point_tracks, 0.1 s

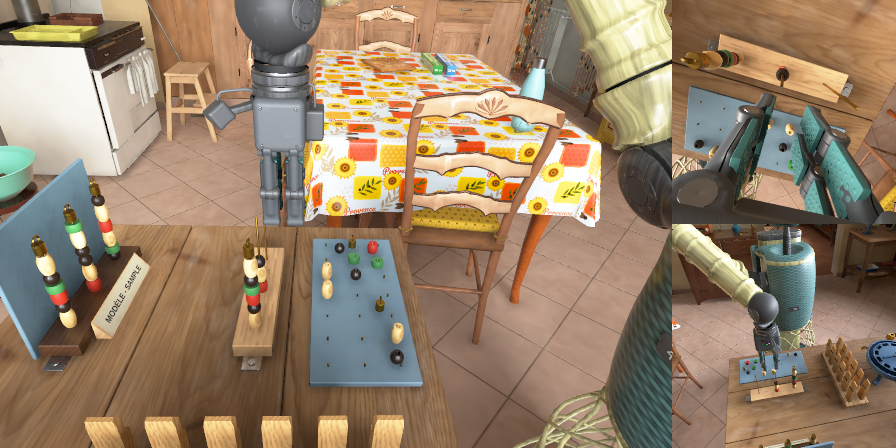R -67 -26 553, -4 84 54, -3 -54 84, 28. Camera 427, 4 -84 -54
0: (280.7, 113.0, 0.488)
1: (282.1, 212.7, 0.532)
2: (284.8, 194.3, 0.573)

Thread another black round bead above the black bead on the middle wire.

0: (300.6, 127.3, 0.534)
1: (300.6, 217.9, 0.579)
2: (301.9, 200.5, 0.619)
